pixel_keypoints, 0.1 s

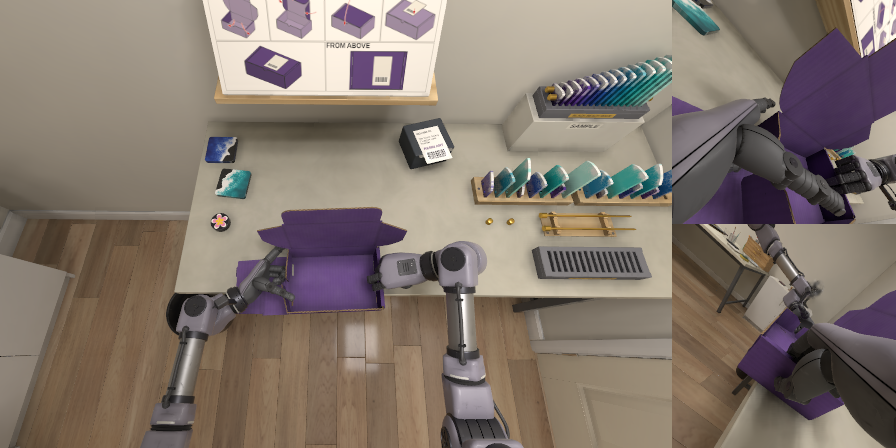R 114 152 770, -28 34 90, -96 0 -29, 4, tips 16 41 123, 22 60 126, 5 59 126, -12 44 56, -28 40 51. L -100 125 762, 100 2 4, 0 85 -53, 96, tips 46 22 116, 30 -141 100, 5 -150 105, -11 -40 66, -27 -37 59. Base. Head 0 69. Camera 1662, 0 -36 -93

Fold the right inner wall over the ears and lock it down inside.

R566577508547592503542592507t501509497i499490497m500490496r500499500l500500500 L412575517457610507462546508t501500501i500500500m500500500r500500500l500500500 B500500500
